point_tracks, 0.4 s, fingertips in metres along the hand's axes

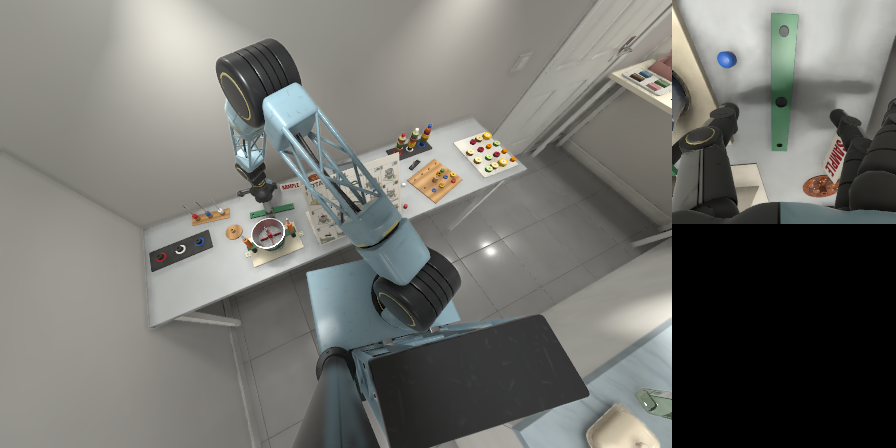R -319 -93 1085, 0 43 90, -26 -87 42, 124, tips 0 -73 181, 30 125 157, 0 74 182, -30 125 156. Base. Camera 982, 0 -45 -89
0: (262.0, 189.7, 0.977)
1: (271.3, 216.5, 1.055)
2: (267.2, 191.7, 1.115)
3 thumb: (0.000, -0.073, 0.181)
4 index: (0.030, 0.125, 0.157)
5 middle: (0.000, 0.074, 0.182)
6 ring: (-0.030, 0.125, 0.156)
base: (0.000, 0.000, 0.000)

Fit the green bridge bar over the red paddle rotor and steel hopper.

0: (262.0, 189.7, 0.977)
1: (271.7, 219.1, 1.049)
2: (266.8, 189.4, 1.121)
3 thumb: (0.000, -0.093, 0.176)
4 index: (0.030, 0.124, 0.157)
5 middle: (0.000, 0.090, 0.178)
